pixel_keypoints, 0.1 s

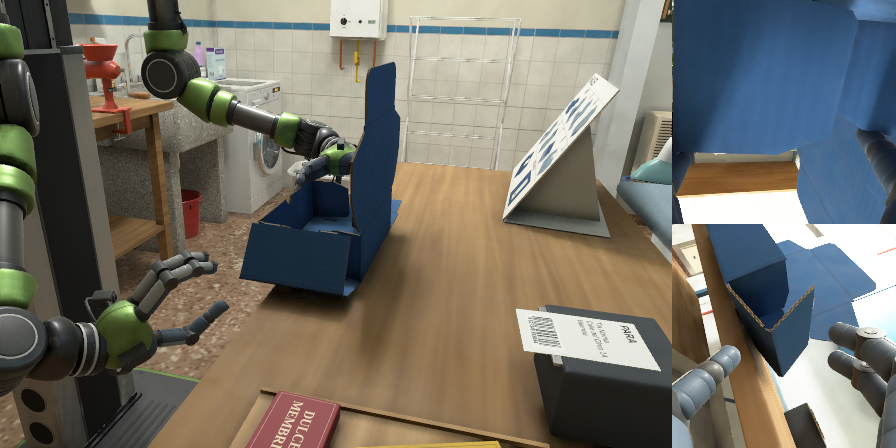R -166 84 640, 77 -45 45, -8 -76 -64, 66, tips 0 -42 145, 12 41 147, -12 41 146. L 0 -69 892, -9 52 -85, 100 5 -7, 114, tips 0 65 146, 12 -68 146, -12 -64 147. Base. Camera 1206, 3 -93 -37

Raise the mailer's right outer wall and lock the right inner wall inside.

R285670500381626500365559500t500500500i500500500m500500500 L504404498534448500465441496t500500500i500504501m500500500 B500500500
